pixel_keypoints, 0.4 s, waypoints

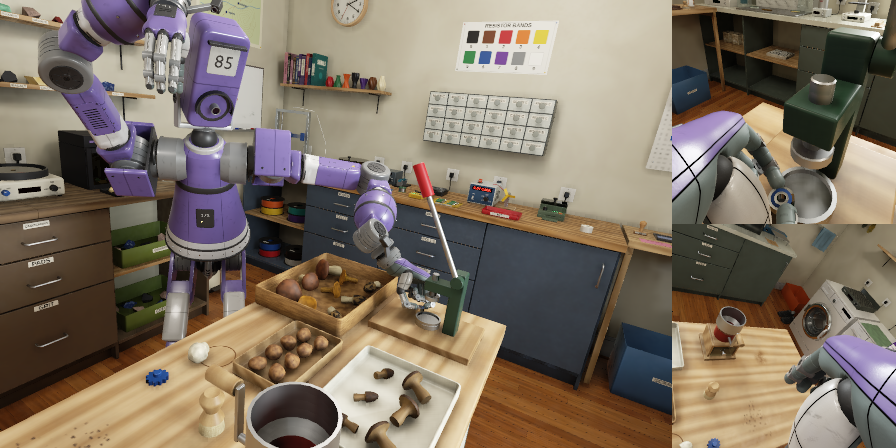R -286 -243 696, -10 95 28, 23 30 -93, 96, tips 15 -12 123, 21 106 124, 4 106 125, -13 107 122. L 206 213 960, 7 95 -30, -96 -2 -30, 8, tips 18 -31 107, 18 -62 108, 6 -45 66, -10 -42 59. Camera 494, 10 -95 -28

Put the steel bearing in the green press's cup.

R337182500 L583568482587643483595642480t499498498i501504498m500500499r500500499
